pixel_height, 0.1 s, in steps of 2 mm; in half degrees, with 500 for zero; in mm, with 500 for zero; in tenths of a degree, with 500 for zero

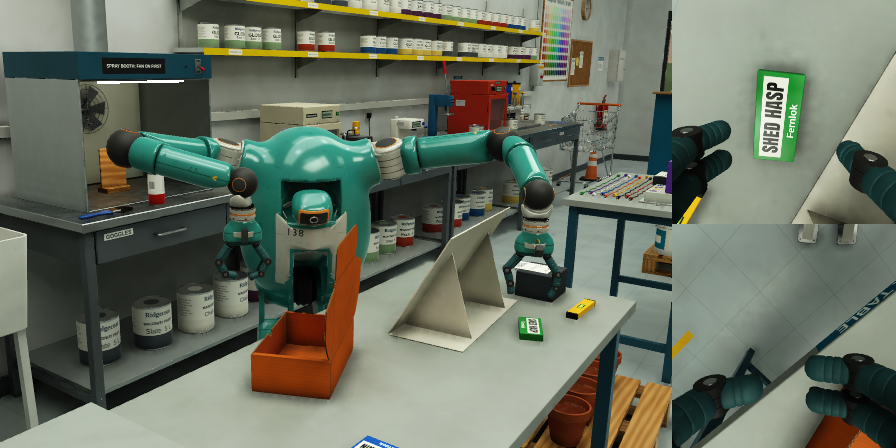R -219 502 1560, -2 100 -1, 97 2 25, 26, tips 0 -22 130, 12 21 131, -12 21 131. L 478 524 1567, 0 100 1, -98 0 18, 75, tips 0 47 146, 12 -45 146, -12 -45 147. Base. Camera 1438, 0 23 97, 100 -1 0

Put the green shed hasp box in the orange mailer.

R242278468500500500501t500500499i500500500m500500500 L529295448500502500501t500500500i500500500m500500500
